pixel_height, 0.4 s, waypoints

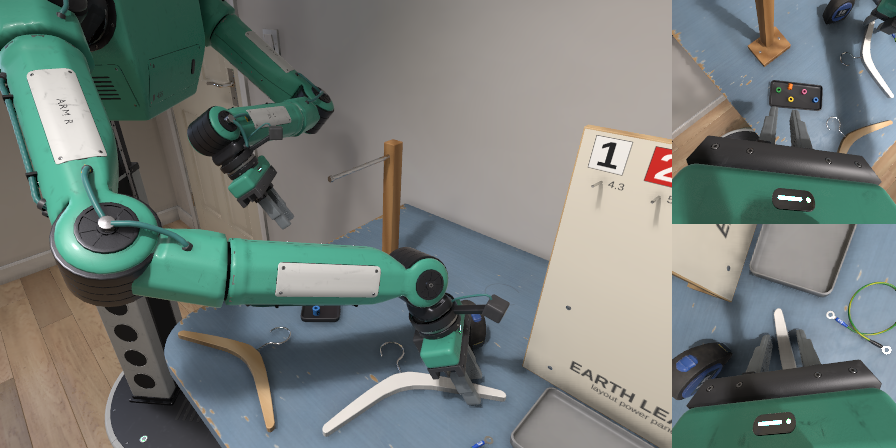R 186 533 431, 45 88 -14, -33 2 -94, 37. L -116 395 720, 54 84 -8, -13 -1 -99, 19. Camera 554, -2 50 87, 100 4 0

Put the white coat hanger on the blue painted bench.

R462351082500500500500 L284217160500500500500
